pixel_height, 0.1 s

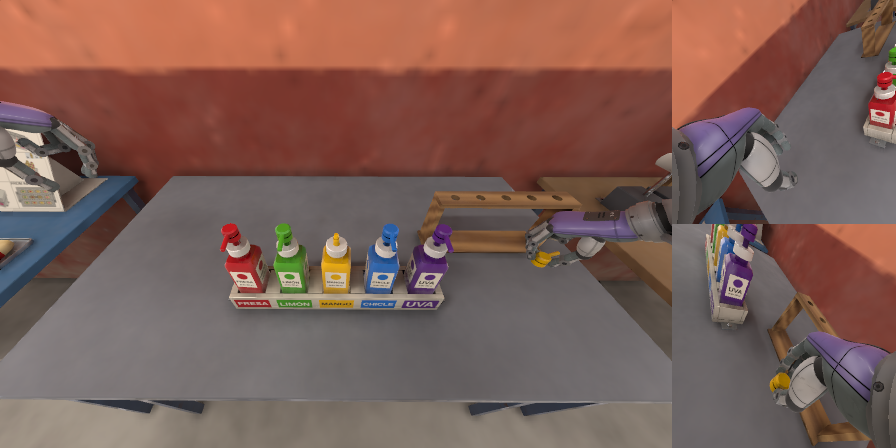R 441 385 284, 0 100 0, -71 0 71, 18, tips 15 32 123, 24 66 125, 6 63 124, -10 40 61. L -440 204 317, 0 100 0, -50 0 -86, 34, tips 15 -22 124, 23 -71 126, 6 -72 126, -10 -40 66. Base. Head 0 45. Camera 492, 0 71 71, 100 0 0

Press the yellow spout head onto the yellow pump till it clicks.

R562238165500516501485t502523492i498486496m500490496r500501497 L068175288500500500501t500500500i500500500m500500500r500500500 B500500500
